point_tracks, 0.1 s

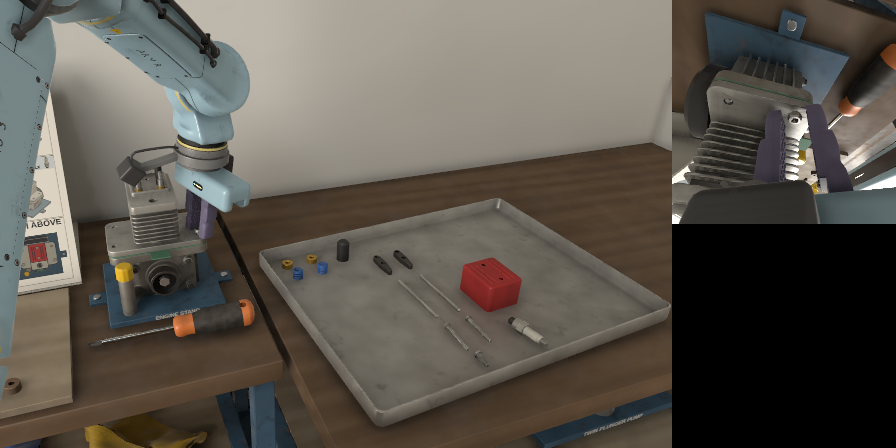R -189 -3 836, -18 87 46, 74 43 -52, 17. Base. Camera 507, 3 -88 -48
0: (201.7, 137.5, 0.781)
1: (186.0, 214.8, 0.845)
2: (203.3, 226.6, 0.826)
base: (0.000, 0.000, 0.000)

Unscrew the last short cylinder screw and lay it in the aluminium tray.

0: (203.2, 138.6, 0.780)
1: (191.1, 218.5, 0.841)
2: (200.5, 225.0, 0.830)
